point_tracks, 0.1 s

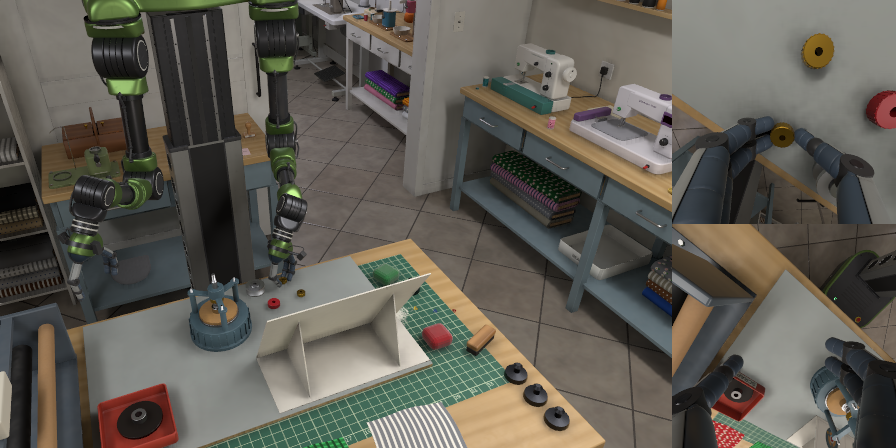R -608 146 1415, 0 83 56, 38 -52 77, 90, tips 0 -54 146, 12 53 146, -12 53 147. L -167 172 1742, 1 84 55, -50 48 -72, 21, tips 0 19 145, 12 -19 146, -12 -19 147. Base. Camera 1971, 0 -83 -55
0: (83.2, 242.3, 1.348)
1: (79.4, 294.0, 1.372)
2: (110.0, 268.2, 1.457)
3: (0.000, -0.054, 0.146)
4: (0.012, 0.053, 0.146)
5: (-0.012, 0.053, 0.147)
10: (279.3, 246.9, 1.676)
11: (277.8, 281.8, 1.727)
12: (285.3, 274.6, 1.756)
13: (0.000, 0.019, 0.145)
14: (0.012, -0.019, 0.146)
15: (-0.012, -0.019, 0.147)
base: (0.000, 0.000, 0.000)

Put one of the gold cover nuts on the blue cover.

0: (83.2, 242.4, 1.348)
1: (79.4, 294.1, 1.372)
2: (110.1, 268.2, 1.457)
4: (0.012, 0.052, 0.146)
10: (279.3, 247.1, 1.676)
11: (279.7, 280.3, 1.734)
12: (283.6, 276.5, 1.750)
13: (0.000, 0.009, 0.141)
14: (0.012, -0.011, 0.144)
15: (-0.012, -0.009, 0.144)
